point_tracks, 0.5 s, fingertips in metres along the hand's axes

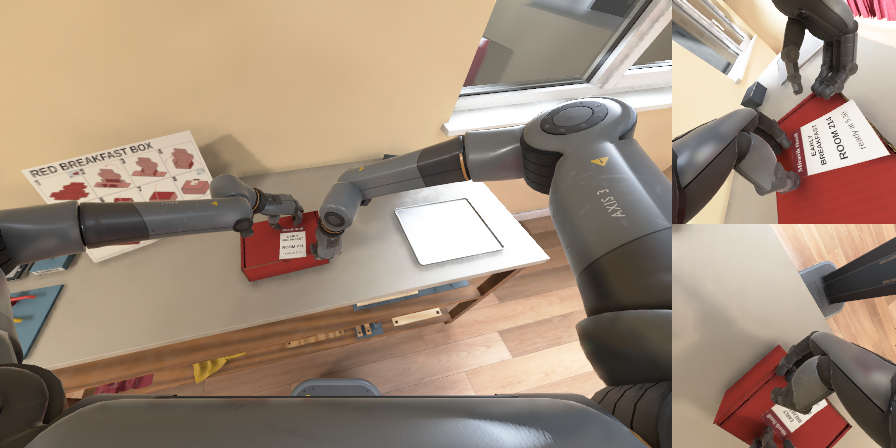R -41 39 683, -43 -12 90, 17 96 21, 18, tips 17 29 124, 25 63 124, 6 63 124, -14 65 121. L -148 -3 726, -3 46 89, -90 37 -22, 37, tips 16 -17 124, 26 -70 125, 6 -70 124, -15 -70 121. Base. Head 0 52. Camera 668, 0 -62 -79
0: (339.0, 244.8, 0.575)
1: (319.6, 230.2, 0.679)
2: (321.9, 242.6, 0.687)
3 thumb: (0.017, 0.029, 0.124)
4 index: (0.025, 0.063, 0.124)
5 middle: (0.006, 0.063, 0.124)
6 ring: (-0.014, 0.065, 0.121)
10: (279.9, 200.6, 0.620)
11: (278.0, 225.3, 0.720)
12: (295.5, 218.5, 0.733)
13 thumb: (0.016, -0.017, 0.124)
14 index: (0.026, -0.070, 0.125)
15 middle: (0.006, -0.070, 0.124)
16 ring: (-0.015, -0.070, 0.121)
base: (0.000, 0.000, 0.000)
head: (-0.002, 0.907)

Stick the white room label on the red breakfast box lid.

0: (338.8, 245.4, 0.578)
1: (319.3, 229.7, 0.681)
2: (321.9, 243.9, 0.690)
3 thumb: (0.016, 0.029, 0.124)
4 index: (0.025, 0.069, 0.126)
5 middle: (0.006, 0.069, 0.126)
10: (281.8, 205.7, 0.601)
11: (280.9, 229.2, 0.704)
12: (297.5, 224.0, 0.712)
13 thumb: (0.017, -0.023, 0.123)
16 ring: (-0.014, -0.070, 0.121)
